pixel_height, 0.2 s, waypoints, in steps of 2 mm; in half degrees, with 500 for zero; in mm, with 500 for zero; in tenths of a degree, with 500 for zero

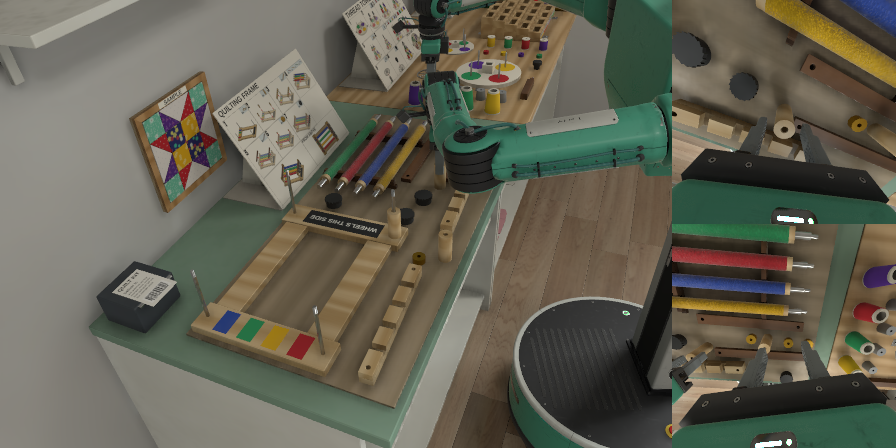R 198 663 1470, 0 100 0, 20 0 98, 50. L 186 778 1215, 0 100 0, 19 0 98, 50. Base. Camera 1677, -6 61 79, 99 10 0

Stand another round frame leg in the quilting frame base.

R431078507 L439166444499500500460
